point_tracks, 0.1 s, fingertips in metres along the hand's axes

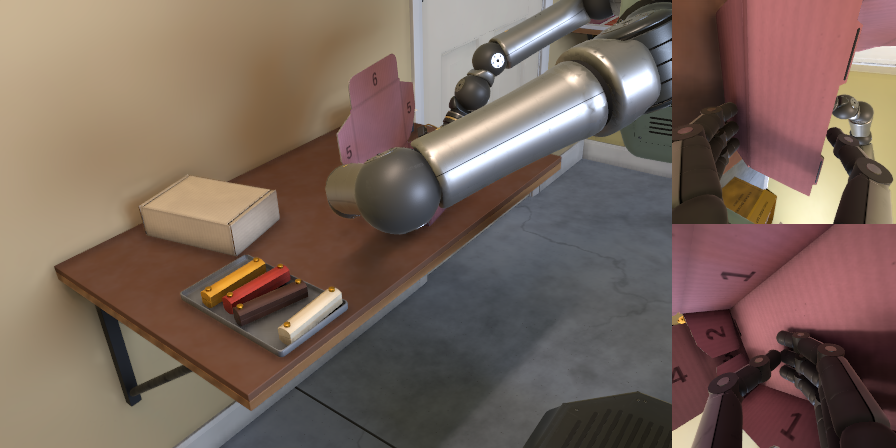R 194 -79 1479, -45 89 5, 64 28 72, 0, tips 0 -12 142, 23 1 146, 0 2 145, -23 0 145. L 139 -79 1331, 49 -14 86, 9 -97 -21, 103, tips 0 60 145, 23 -60 146, 0 -61 146, -23 -61 146. Base. Camera 695, -8 -87 -49
0: (447.7, 138.4, 1.472)
1: (420.4, 186.0, 1.471)
2: (425.3, 188.8, 1.486)
3 thumb: (0.000, -0.012, 0.142)
4 index: (0.023, 0.001, 0.146)
5 middle: (0.000, 0.002, 0.145)
6 ring: (-0.023, 0.000, 0.145)
10: (378.4, 188.5, 1.228)
11: (408.4, 152.2, 1.318)
12: (401.5, 213.2, 1.344)
13 thumb: (0.000, 0.060, 0.145)
14 index: (0.023, -0.060, 0.146)
15 middle: (0.000, -0.061, 0.146)
16 ring: (-0.023, -0.061, 0.146)
base: (0.000, 0.000, 0.000)

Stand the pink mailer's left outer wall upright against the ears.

0: (449.4, 143.3, 1.475)
1: (421.5, 190.3, 1.471)
2: (428.3, 194.2, 1.491)
3 thumb: (0.000, -0.013, 0.142)
4 index: (0.023, 0.002, 0.146)
5 middle: (0.000, 0.013, 0.148)
6 ring: (-0.023, 0.002, 0.146)
10: (380.6, 181.4, 1.231)
11: (410.3, 146.5, 1.321)
12: (403.6, 205.1, 1.346)
14 index: (0.023, -0.057, 0.146)
15 middle: (0.000, -0.056, 0.147)
16 ring: (-0.023, -0.055, 0.147)
